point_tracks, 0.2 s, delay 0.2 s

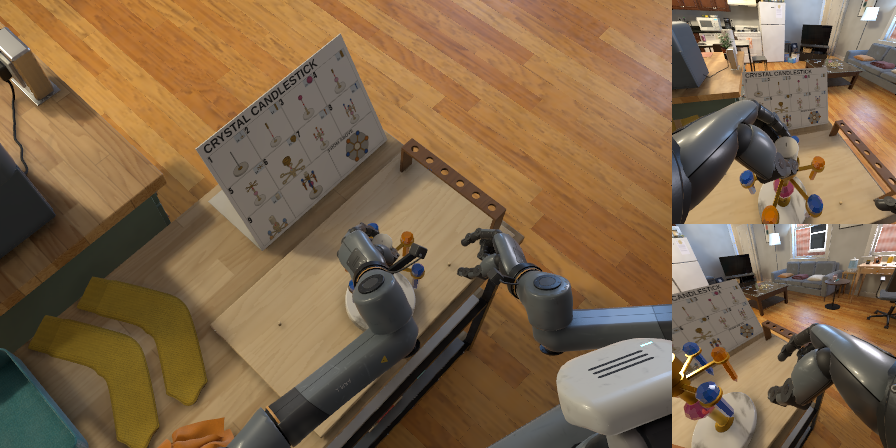R 252 64 1330, -60 19 78, 30 -85 43, 26, tips 17 17 124, 26 76 125, 6 44 75, -13 40 67. L 81 38 1258, 43 -3 90, 75 57 -34, 30, tips 17 -22 124, 25 -69 125, 6 -69 124, -14 -42 56. Camera 2229, -4 -47 -88
0: (517.5, 246.2, 1.237)
1: (464.3, 267.0, 1.320)
2: (469.7, 245.8, 1.340)
3: (0.017, 0.017, 0.124)
4: (0.026, 0.076, 0.125)
5: (0.006, 0.044, 0.075)
6: (-0.013, 0.040, 0.067)
10: (352.8, 248.3, 1.150)
11: (390.7, 252.0, 1.250)
12: (369.1, 235.9, 1.267)
13: (0.017, -0.022, 0.124)
14: (0.025, -0.069, 0.125)
15: (0.006, -0.069, 0.124)
16: (-0.014, -0.042, 0.056)

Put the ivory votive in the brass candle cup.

0: (517.4, 246.2, 1.237)
1: (464.2, 267.0, 1.320)
2: (469.6, 245.8, 1.341)
4: (0.027, 0.076, 0.125)
6: (-0.013, 0.040, 0.066)
10: (353.0, 250.7, 1.159)
11: (387.4, 251.7, 1.261)
12: (372.3, 240.5, 1.273)
13: (0.018, -0.039, 0.120)
14: (0.025, -0.060, 0.123)
15: (0.006, -0.061, 0.122)
16: (-0.013, -0.042, 0.056)
